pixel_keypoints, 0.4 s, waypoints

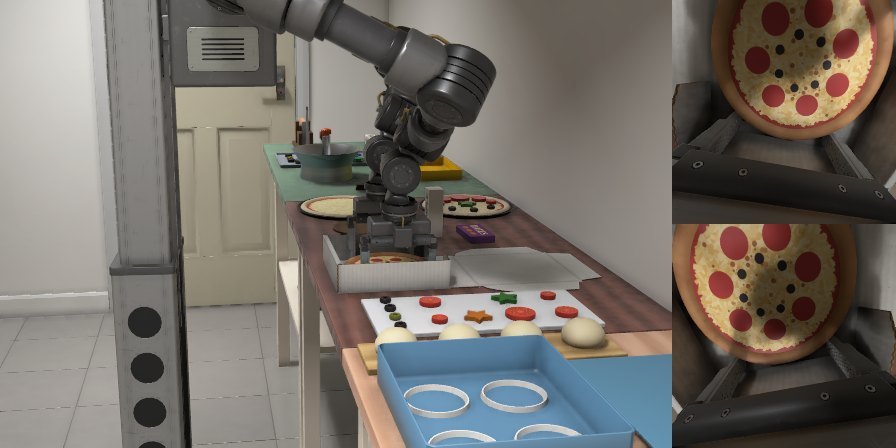R 115 104 1691, 0 96 29, 99 -4 13, 110. L 93 65 1845, 1 98 21, -99 4 -14, 110. Base. Camera 539, 0 -97 -25

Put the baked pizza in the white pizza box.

R562488499 L543458505512544505574541505
